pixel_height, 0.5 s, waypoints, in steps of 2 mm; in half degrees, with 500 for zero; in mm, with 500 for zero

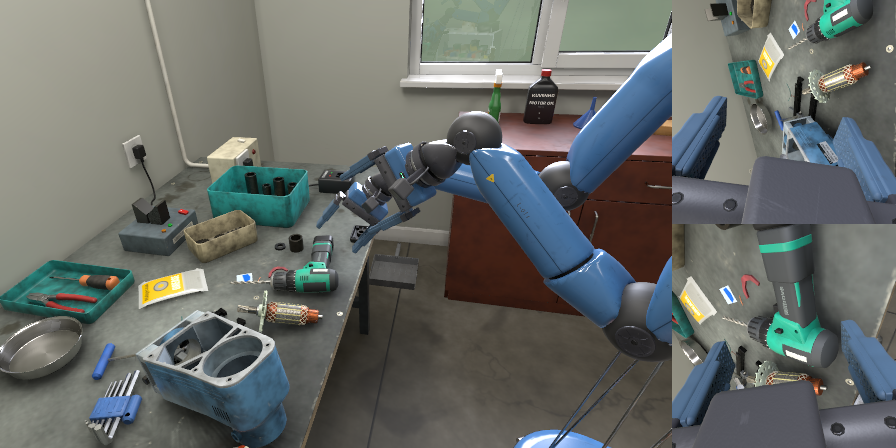R -18 546 871, -64 77 -4, 77 64 -8, 94. L 31 360 682, -69 61 38, 43 77 -47, 94. Camera 1456, -2 51 86, 100 5 0

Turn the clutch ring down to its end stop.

R350224472499499516500 L362200548500500500500
